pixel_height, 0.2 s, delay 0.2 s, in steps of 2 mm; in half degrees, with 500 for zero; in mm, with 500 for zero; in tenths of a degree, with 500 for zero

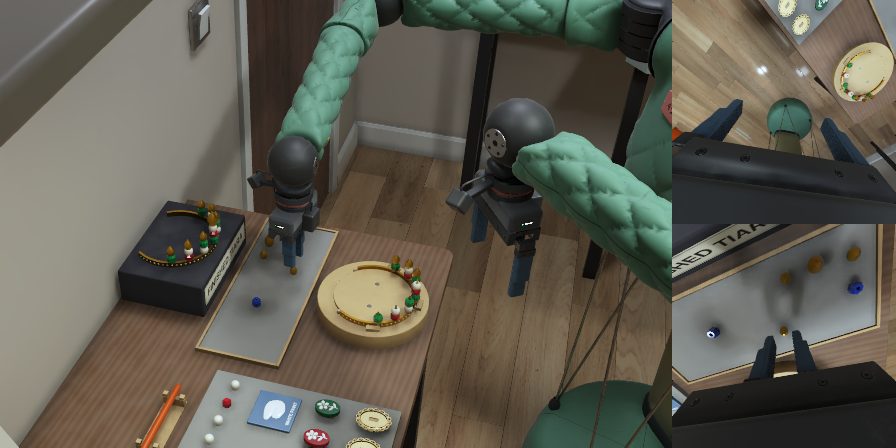R -49 1097 1307, 0 100 0, 39 0 92, 24. L 247 827 984, 0 100 0, -31 0 95, 110. Base. Camera 1948, 2 62 79, 100 -3 0

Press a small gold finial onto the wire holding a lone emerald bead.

R293265413500500500500 L496259560500500500500 B500500500
